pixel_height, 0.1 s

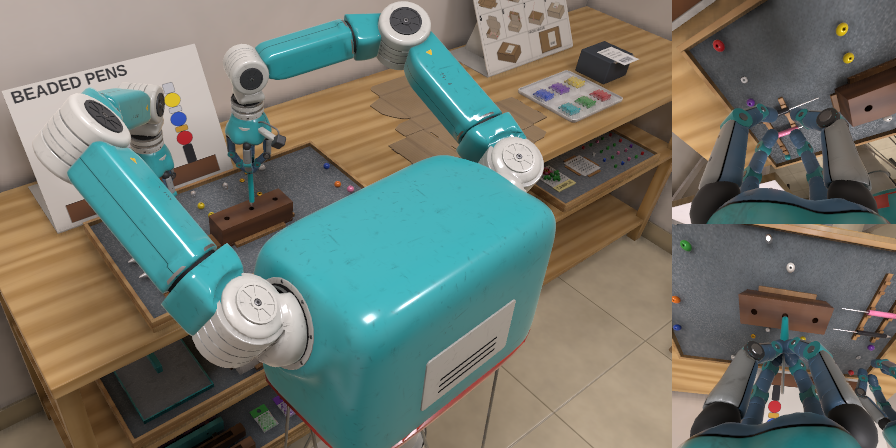R -128 753 1050, 0 100 3, -100 0 0, 0, tips 0 -5 123, 5 0 122, 0 6 123, -7 0 123. L -304 802 994, 1 100 0, 53 -1 85, 24, tips 0 19 123, 19 0 123, 0 -18 123, -19 0 123. Base. Camera 930, 4 65 76, 100 -6 0

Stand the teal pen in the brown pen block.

R249168172500500501500t500506497i491500495m501492495r507500497 L156199128500500500499i499500500m500501500r500500500 B500500500
